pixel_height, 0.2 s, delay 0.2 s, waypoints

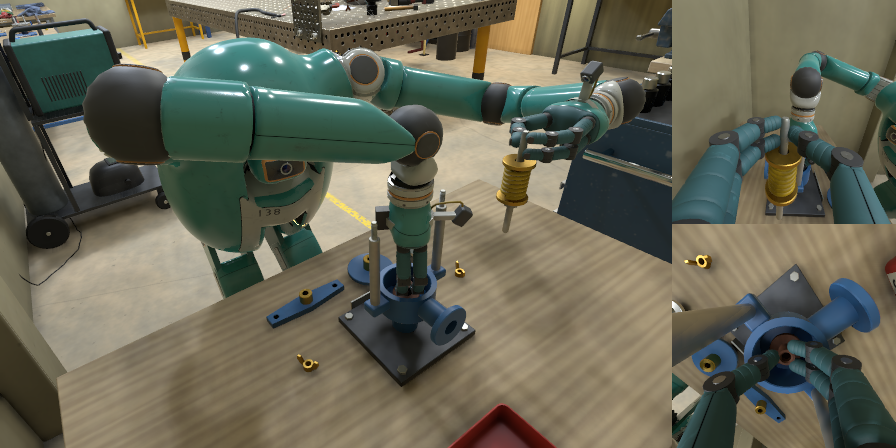R 81 431 471, 1 100 1, 0 1 -100, 9, tips 0 -13 145, 12 12 146, -12 13 147. L 245 239 524, -83 1 -56, -56 -1 83, 5, tips 0 12 145, 12 -10 146, -12 -10 147. Base. Camera 536, -4 56 83, 100 6 0

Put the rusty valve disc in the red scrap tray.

R406271120500501500491t500508497i500495499m500494498 L526141298500500500495t500490495i500508497m500509496 B500500500
